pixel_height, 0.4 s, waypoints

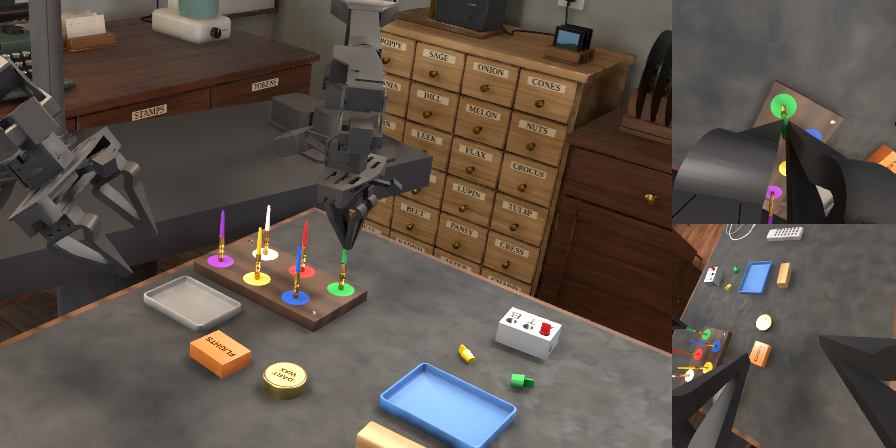R -163 396 747, 64 77 1, -17 15 -97, 66. L 64 502 1025, -1 100 -1, -41 -1 -91, 4. Camera 597, 4 42 90, 100 -10 0

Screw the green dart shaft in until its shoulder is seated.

R131247201500500500500 L345239094499597499496
